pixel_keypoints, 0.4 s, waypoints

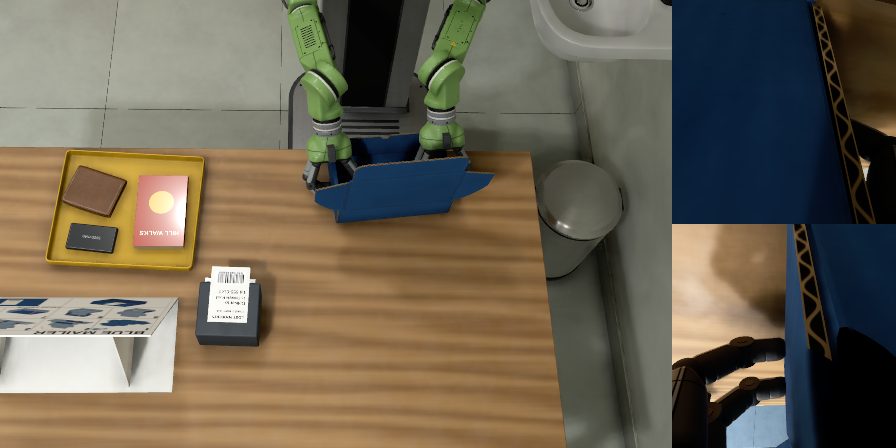R -8 -61 1721, 6 87 50, 99 -13 10, 5, tips 19 -5 126, 18 17 128, -18 16 128, -18 -5 130. L 231 -89 1754, 7 86 50, 99 -13 9, 5, tips 19 13 129, 18 -8 129, -18 -8 129, -18 13 130. Base. Camera 2399, 4 -40 -92

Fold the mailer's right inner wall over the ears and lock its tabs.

R493381500490458500504455501t500500499i500501500m500489494r500516490 L604366510607440508599442508t500487492i500517488m500517488r500481487 B500500500
